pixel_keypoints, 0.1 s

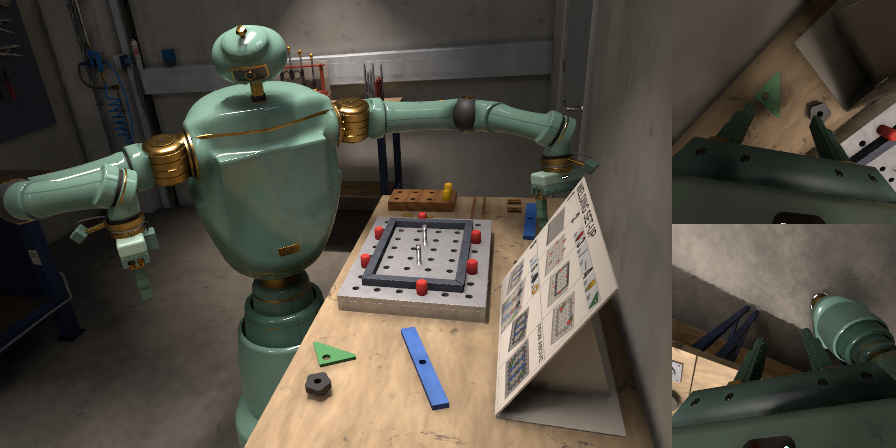R -374 124 1019, 11 90 41, -40 -34 85, 50. L 519 -7 1206, 15 96 24, -95 21 -24, 76. Base. Camera 674, -10 -90 -42

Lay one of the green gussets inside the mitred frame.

R293511500 L725437517715520510744502521 B500500500
